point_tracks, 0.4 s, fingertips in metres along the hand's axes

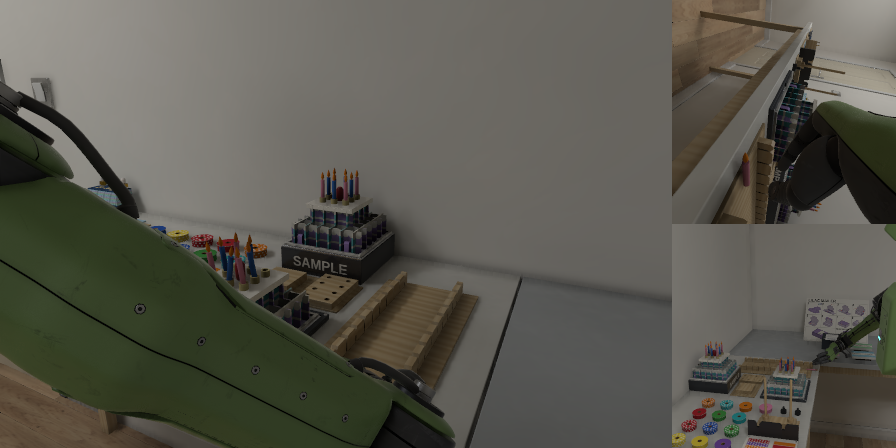R 3 176 519, 35 17 92, -91 -18 38, 6, tips 15 32 124, 15 62 125, 7 44 74, -10 40 66. Base. Camera 367, 0 -96 -29
0: (291.2, 400.1, 0.408)
1: (348.4, 384.6, 0.514)
2: (327.4, 377.5, 0.524)
3 thumb: (0.015, 0.032, 0.124)
4 index: (0.015, 0.062, 0.125)
5 middle: (0.007, 0.044, 0.074)
6 ring: (-0.010, 0.040, 0.066)
base: (0.000, 0.000, 0.000)

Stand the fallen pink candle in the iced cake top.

0: (281.8, 423.4, 0.411)
1: (345.9, 392.6, 0.515)
2: (325.0, 386.1, 0.526)
3 thumb: (0.015, 0.032, 0.125)
4 index: (0.015, 0.062, 0.126)
6 ring: (-0.010, 0.041, 0.066)
